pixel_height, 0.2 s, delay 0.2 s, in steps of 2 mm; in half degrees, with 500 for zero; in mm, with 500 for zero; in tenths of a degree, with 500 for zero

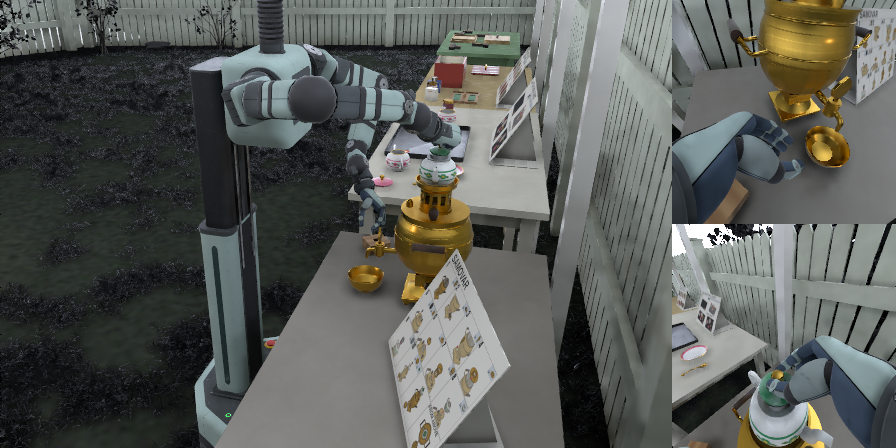R 261 477 1443, -6 66 75, 100 0 8, 4, tips 13 28 104, 13 51 105, 6 38 52, -8 36 47. L 94 789 1610, -36 66 -66, -93 -26 25, 23, tips 12 -21 104, 17 -57 106, 3 -57 105, -10 -58 102. Base. Camera 1611, 0 44 90, 100 0 0

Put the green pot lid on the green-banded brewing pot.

R439145563500500500496t501512496i502489496m500500500r500500500 L367224411500500500499t500500500i500500500m500500501r500500500 B500500500
